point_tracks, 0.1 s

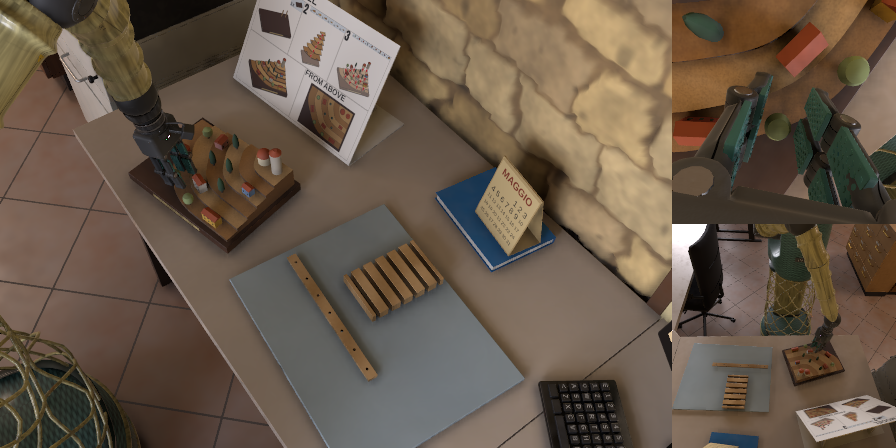R -343 -112 1505, 20 61 77, -44 76 -48, 32. Base. Camera 1217, 0 -59 -81
0: (156.1, 133.0, 1.412)
1: (184.4, 163.3, 1.517)
2: (171.3, 180.5, 1.492)
base: (0.000, 0.000, 0.000)

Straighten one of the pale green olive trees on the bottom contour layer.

0: (156.3, 133.1, 1.412)
1: (180.5, 168.7, 1.510)
2: (175.5, 175.3, 1.500)
